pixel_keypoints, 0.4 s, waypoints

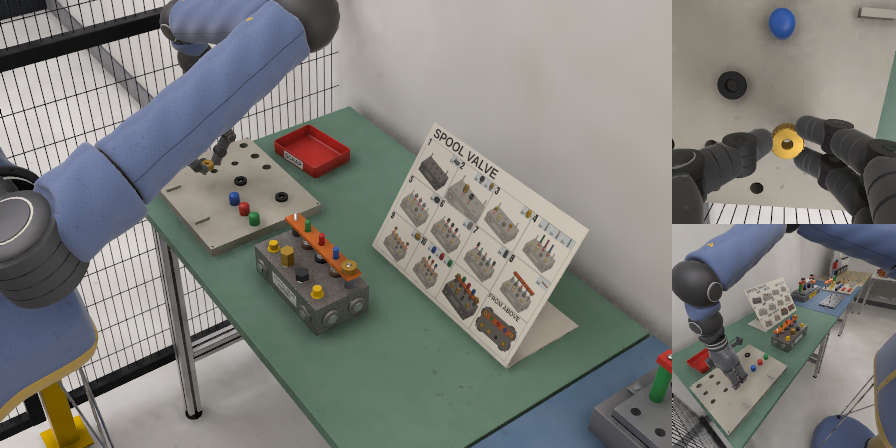R -294 -146 1943, 0 78 63, -82 36 -44, 17, tips 0 -20 176, 15 19 177, -15 20 178. Base. Camera 1174, 0 -78 -63

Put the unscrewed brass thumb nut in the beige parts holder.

R366336502375401500367405504t500517493i500486495m500486494 B500500500
